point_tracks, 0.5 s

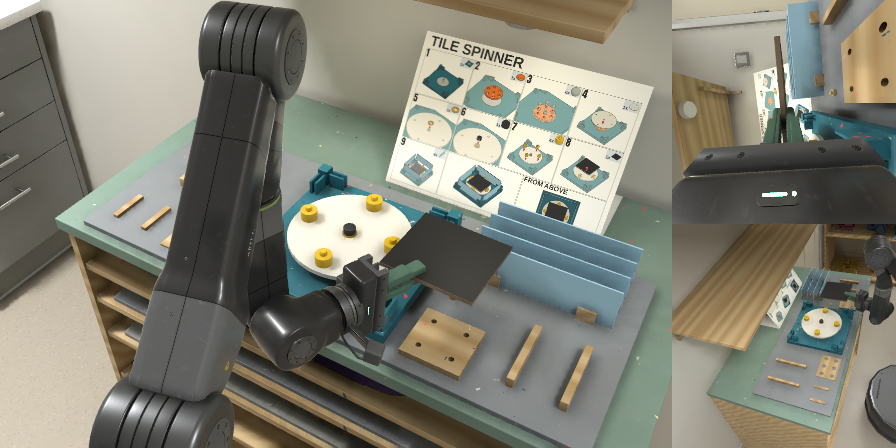R 117 72 1079, 81 -33 48, -4 79 62, 7. Base. Camera 888, -1 -76 -65
0: (349.0, 302.9, 1.021)
1: (415.0, 264.7, 1.071)
2: (413.1, 278.2, 1.087)
base: (0.000, 0.000, 0.000)

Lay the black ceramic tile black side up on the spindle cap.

0: (282.9, 261.8, 1.089)
1: (347.5, 228.1, 1.139)
2: (347.1, 238.0, 1.151)
